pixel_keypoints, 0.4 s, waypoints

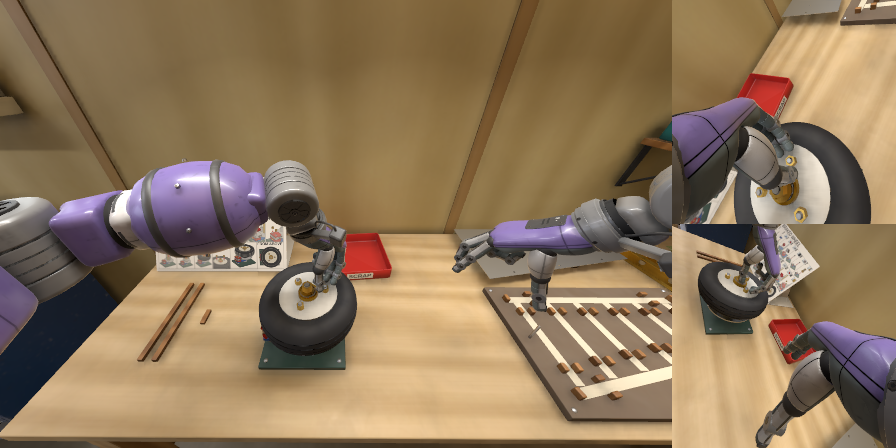R 266 97 372, 0 82 57, -71 -40 58, 96, tips 15 -12 123, 23 106 124, 6 106 125, -10 40 66. L -21 117 456, -14 92 37, -52 25 -82, 20, tips 15 -29 124, 24 -64 125, 7 -64 126, -10 -40 66. Base. Head 0 34. Camera 1360, 0 -83 -56

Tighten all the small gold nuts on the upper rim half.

R694497500t500500500i500500500m501500500r500500500 L491503513485593500491576509t500500500i500500500m500500500r500500499 B500500500
